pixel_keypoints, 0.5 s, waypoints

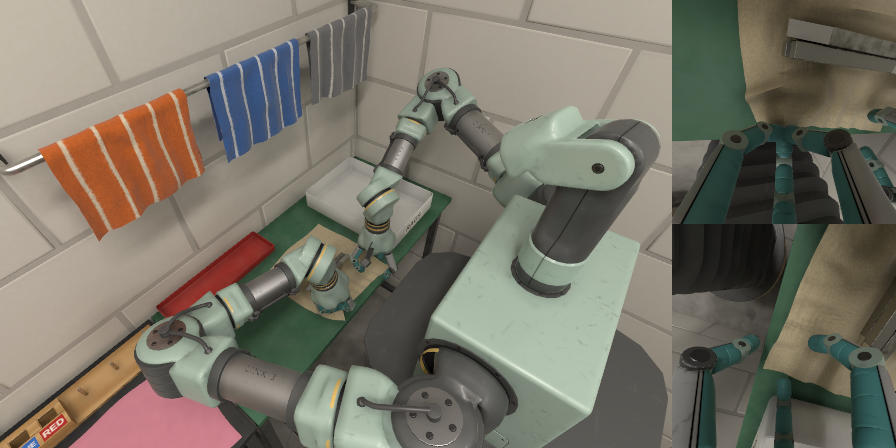R 107 111 964, 6 71 70, -62 -52 58, 60, tips 0 -38 147, 33 19 147, -33 19 146. L 9 199 882, 22 55 81, -2 -82 57, 0, tips 0 8 143, 6 -3 143, -4 -2 143. Base. Camera 1625, -3 -70 -72

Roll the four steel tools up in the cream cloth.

R539516505552573507525551503t500501500i500500500m500500501 L491588501503605511503635489t500477483i470517471m529517471 B500500500
